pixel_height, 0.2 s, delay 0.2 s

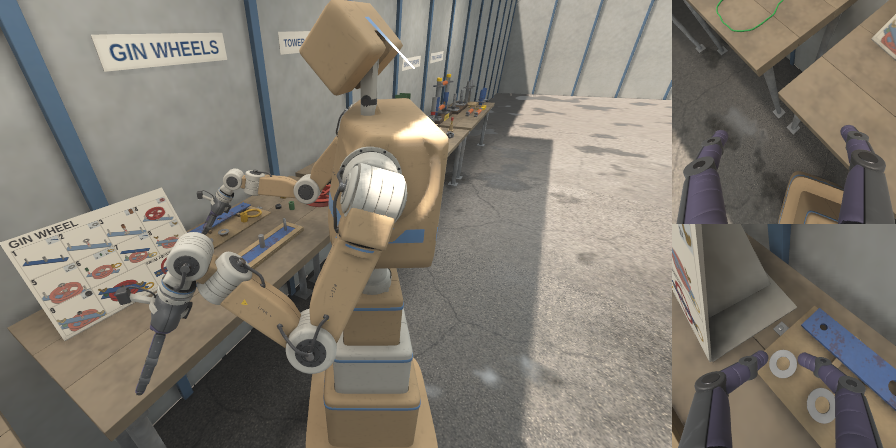R -522 609 1026, -60 79 -13, -21 0 98, 33, tips 0 -26 145, 0 24 146. L -384 514 403, -51 84 -17, -32 0 95, 126, tips 0 75 146, 0 -74 147. Base. Camera 678, -2 51 86, 100 4 0

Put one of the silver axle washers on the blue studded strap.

R207237029500500500504t500499500i500503501 L148352163500500500500i500500500 B500500500
